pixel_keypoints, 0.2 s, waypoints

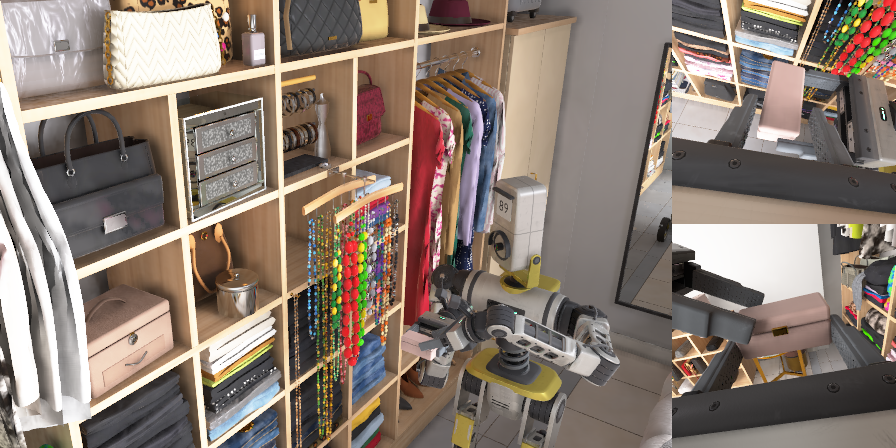R 222 311 1659, -59 35 -73, -81 -22 55, 89. L 238 292 1622, -67 33 67, 59 -31 74, 56. Camera 2200, 0 -92 -38

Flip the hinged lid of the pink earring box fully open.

R606647500599686505571672495 L631655500599661499587680502
